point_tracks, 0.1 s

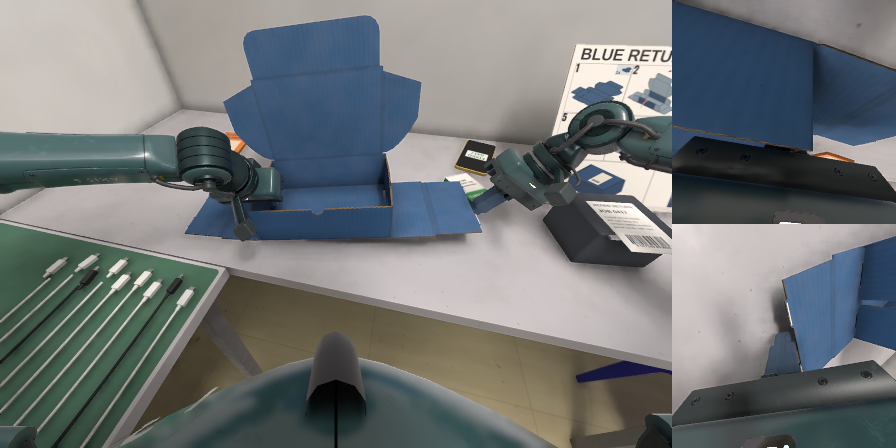R 263 -24 497, -52 52 68, -85 -42 -33, 0. L -137 -46 527, 13 18 97, -99 4 13, 3. Base. Head 0 45. Camera 365, 0 -71 -71
0: (534.3, 169.9, 0.416)
1: (473.2, 212.8, 0.500)
2: (466.3, 208.3, 0.494)
10: (239.7, 181.1, 0.411)
11: (263.4, 201.1, 0.529)
12: (273.9, 200.6, 0.526)
base: (0.000, 0.000, 0.000)
head: (0.000, 0.786)

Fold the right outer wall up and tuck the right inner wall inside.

0: (532.7, 162.3, 0.406)
1: (470.6, 207.1, 0.491)
2: (463.5, 202.5, 0.485)
10: (240.9, 183.0, 0.413)
11: (264.4, 202.5, 0.531)
12: (273.7, 202.1, 0.529)
